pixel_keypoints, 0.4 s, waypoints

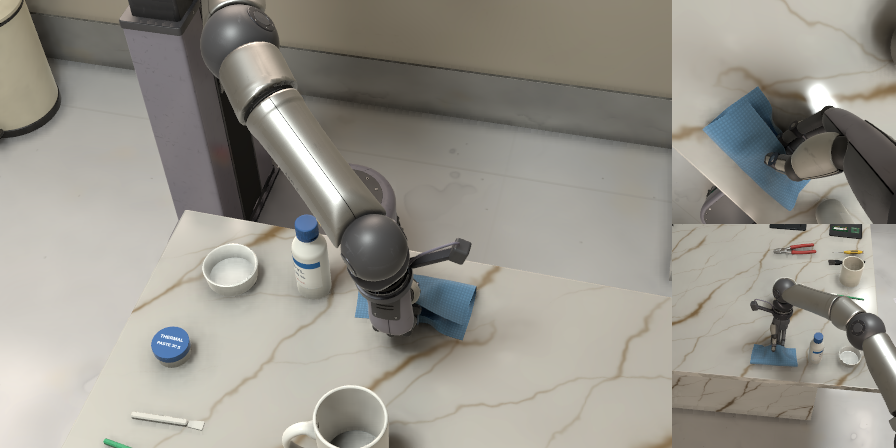R 95 90 1197, 29 -18 94, -8 97 21, 0, tips 14 33 104, 18 45 105, 4 42 102, -11 46 102. Camera 995, -7 -66 -75

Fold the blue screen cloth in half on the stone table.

R551650496575601497573625496t500501500i500499500m500500500r500500500
